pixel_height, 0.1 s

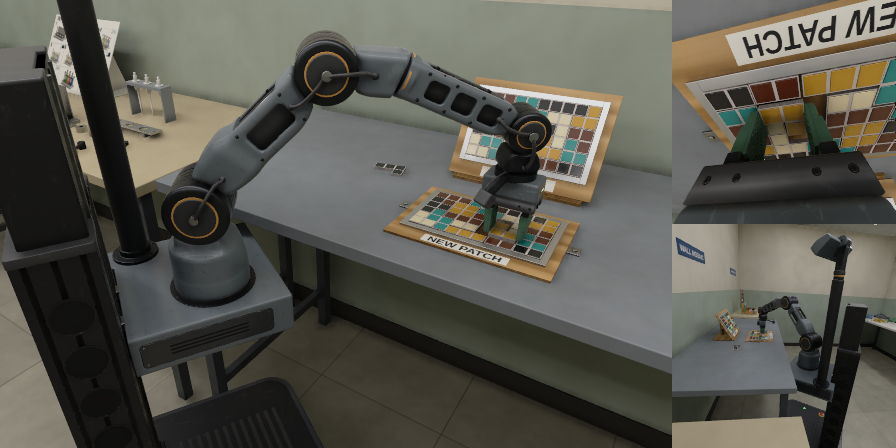R 306 470 808, 0 100 0, -83 0 56, 48. Base. Camera 500, 0 50 87, 100 1 0

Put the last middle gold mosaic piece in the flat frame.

R505227028500500500490 B500500500
